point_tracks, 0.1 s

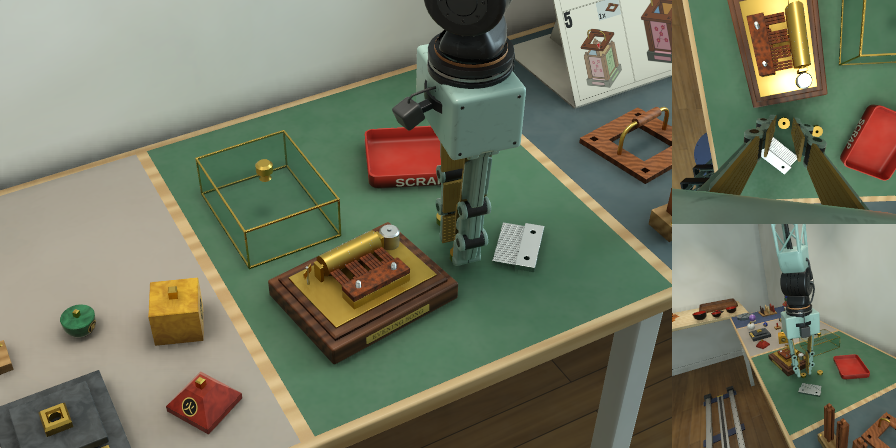R 151 13 1226, 4 75 66, -27 -62 73, 32. Camera 862, -4 -75 -66
0: (463.9, 155.0, 1.147)
1: (467.4, 247.8, 1.206)
2: (451.6, 220.6, 1.245)

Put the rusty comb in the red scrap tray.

0: (464.7, 124.8, 1.119)
1: (465.5, 221.8, 1.178)
2: (454.7, 193.9, 1.218)
